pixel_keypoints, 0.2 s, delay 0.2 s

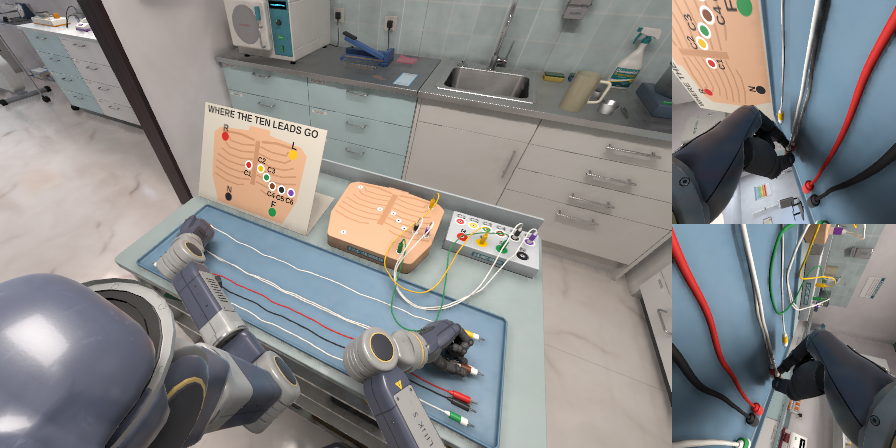R 247 274 558, 74 66 16, 44 -64 63, 1, tips 15 32 126, 16 54 126, 6 44 72, -10 40 64, -21 39 58. L -411 45 793, -74 15 66, -43 64 -63, 1, tips 14 -35 124, 16 -58 125, 6 -44 71, -10 -40 64, -22 -39 57. Base. Camera 618, 0 -70 -71

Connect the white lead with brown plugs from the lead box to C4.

R583648507623708509624697502t501506499i500498499m500500500r500500500l500500500 L372515503351526506355522499t501497499i501503499m500500500r500500500l500500500 B500500500
